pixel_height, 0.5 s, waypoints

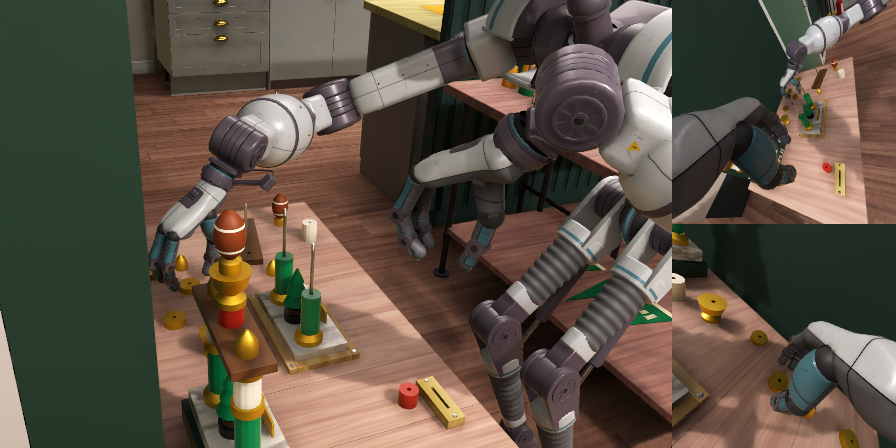R -230 663 1036, -2 100 -1, -77 -2 -64, 53, tips 21 22 153, 34 95 155, 9 95 155. L 158 403 713, 0 100 1, 86 1 -51, 39, tips 21 -28 153, 34 -88 155, 9 -88 155. Base. Camera 698, 3 47 88, 100 -6 0

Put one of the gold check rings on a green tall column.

R189280016499500500501t500500500 L444247296500500500499t500500500i500500500m500500500 B500500500
